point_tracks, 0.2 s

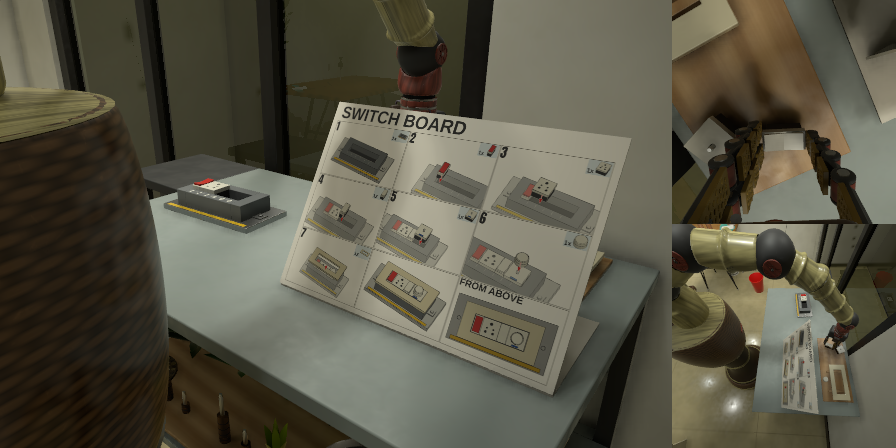R 145 -33 1004, 0 93 37, -90 16 -41, 45. Base. Camera 399, 0 -93 -37
0: (415.3, 143.1, 0.960)
1: (426.0, 203.2, 1.017)
2: (397.0, 208.3, 0.991)
base: (0.000, 0.000, 0.000)

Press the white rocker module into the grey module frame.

0: (415.2, 143.2, 0.960)
1: (423.7, 203.6, 1.015)
2: (399.4, 208.0, 0.993)
